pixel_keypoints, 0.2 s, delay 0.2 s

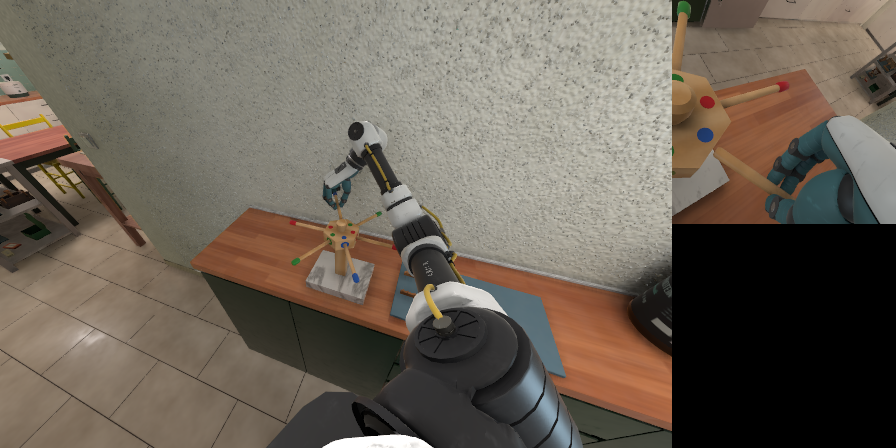R 6 -65 732, 3 76 65, -99 13 -10, 5, tips 15 37 124, 23 57 125, 7 57 125, -10 43 56, -22 42 51. Base. Head -44 40. Camera 659, 0 -76 -65

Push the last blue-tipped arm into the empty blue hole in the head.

R497427521500475518495476519t502515495i499493497m499491496r500500500l500500500 B500500500
